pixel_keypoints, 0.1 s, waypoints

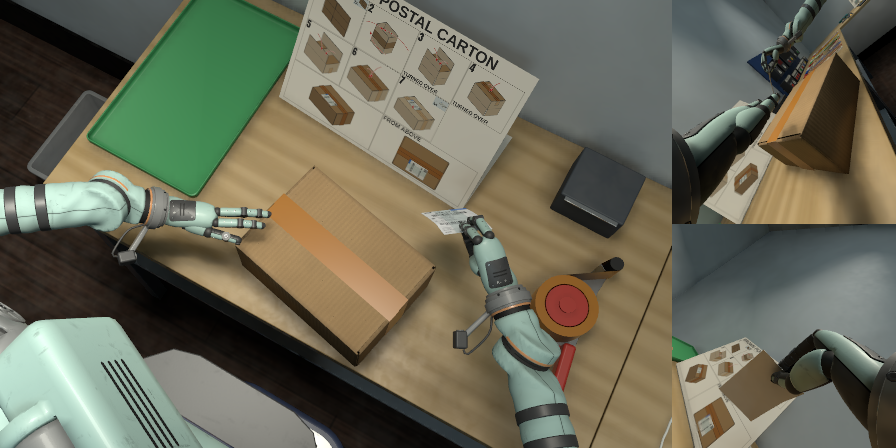R 194 7 1080, -26 -53 81, -11 -81 -57, 0, tips 12 33 103, 15 41 105, 3 41 104. L -185 13 1193, 39 30 87, -92 18 35, 24, tips 47 -87 63, 23 -120 81, 4 -129 86. Base. Camera 1245, 1 -35 -94

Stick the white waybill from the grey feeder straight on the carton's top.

R631585498588523494587508493t502514494i502489495m500494496 L346476500378514499398507501t500500500i500500500m500500500 B500500500
